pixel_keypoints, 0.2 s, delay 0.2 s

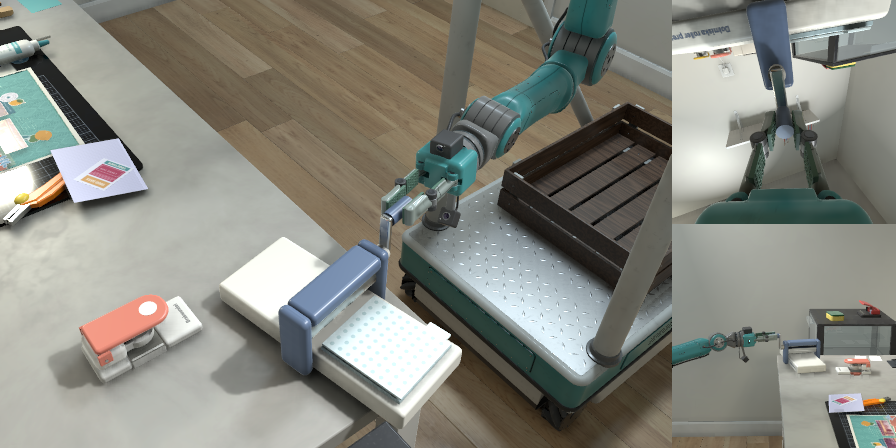R 82 -21 873, -61 51 -61, 79 34 -51, 20. Camera 705, 1 -73 -68

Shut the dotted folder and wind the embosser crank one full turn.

R611407502556470497569476508
